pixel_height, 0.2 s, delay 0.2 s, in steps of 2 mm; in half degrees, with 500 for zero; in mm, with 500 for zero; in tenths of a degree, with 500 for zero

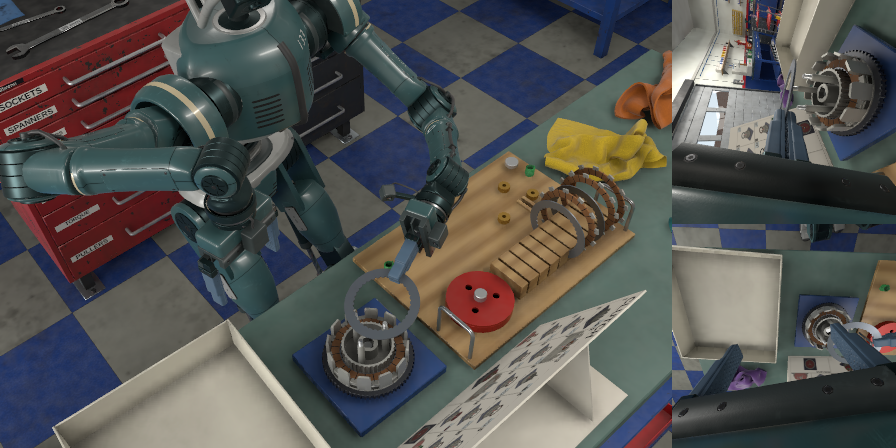R -182 845 673, 0 100 0, 59 0 81, 110. L 46 995 769, -48 25 -84, 17 97 20, 1. Base. Camera 2032, -4 74 67, 100 6 0

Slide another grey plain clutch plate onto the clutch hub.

L381291509491500512499 B500500500
